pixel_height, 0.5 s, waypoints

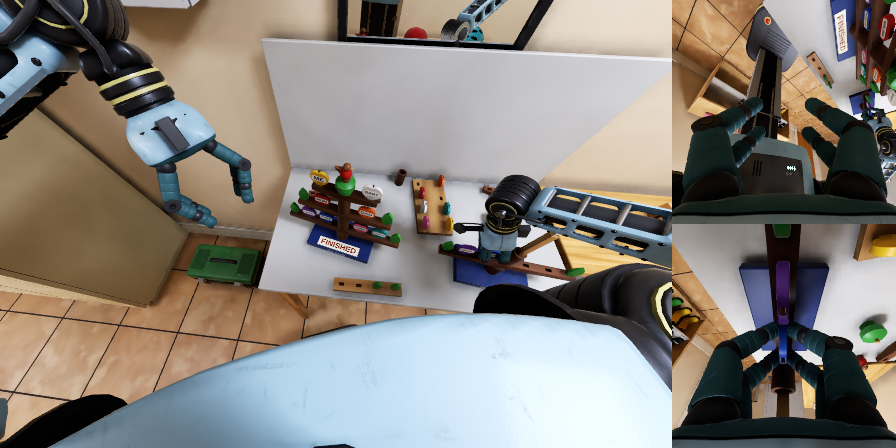R 404 547 228, 34 94 -10, 25 1 97, 1, tips 19 -9 130, 19 8 130, -19 8 130, -19 -10 130. L -165 271 192, 29 91 -31, 73 0 68, 43, tips 19 29 131, 19 -30 131, -19 -30 131, -19 29 131. Base. Head -14 60. Camera 661, 0 87 50, 100 0 0

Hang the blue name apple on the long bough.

R488251111500500501508t500495500i500504500m500505500r500495500 L223202390500500500501i500500500m500501500r500500500 B500500500
